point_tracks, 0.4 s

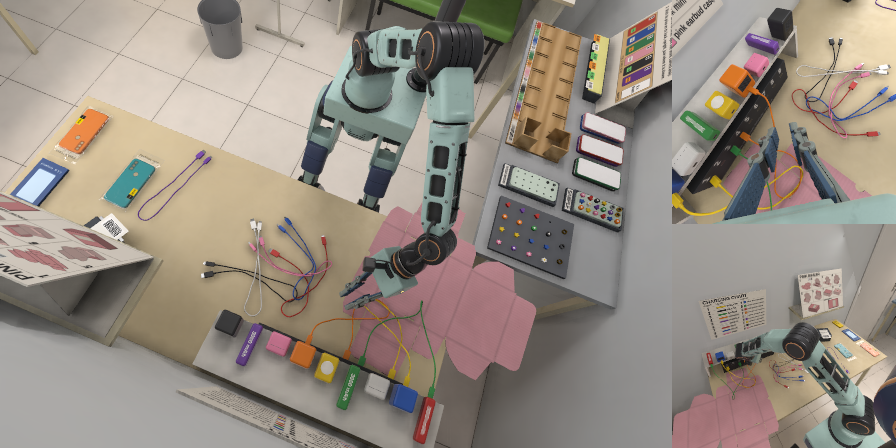R 36 181 941, -58 50 65, -38 -87 33, 22. Base. Camera 1105, 10 -37 -92
0: (381.8, 276.6, 0.864)
1: (353.1, 304.6, 0.934)
2: (346.4, 288.7, 0.948)
base: (0.000, 0.000, 0.000)

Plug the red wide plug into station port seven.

0: (342.5, 255.1, 0.874)
1: (312.2, 274.5, 0.954)
2: (313.1, 258.3, 0.970)
